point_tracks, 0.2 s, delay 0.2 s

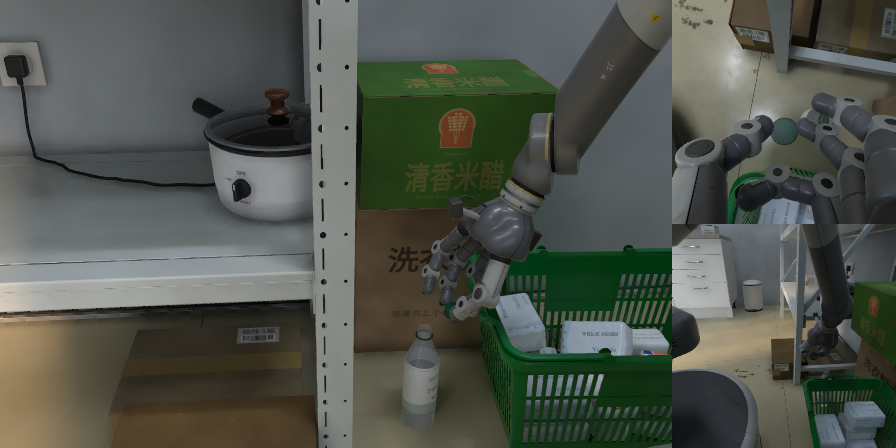R 186 119 958, -45 84 31, -20 -44 88, 23, tips 0 -23 177, 30 36 178, 0 23 180, -30 -25 119. Camera 881, 0 -88 -47
0: (495.5, 235.5, 0.920)
1: (459.7, 307.2, 0.939)
2: (449.5, 292.0, 0.977)
3: (0.000, -0.023, 0.177)
4: (0.030, 0.036, 0.178)
5: (0.000, 0.023, 0.180)
6: (-0.030, -0.025, 0.119)

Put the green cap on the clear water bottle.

0: (494.1, 230.5, 0.995)
1: (459.3, 294.6, 1.020)
2: (452.9, 285.6, 1.045)
3: (0.000, -0.015, 0.174)
4: (0.030, 0.037, 0.178)
5: (0.000, 0.011, 0.176)
6: (-0.030, -0.025, 0.120)
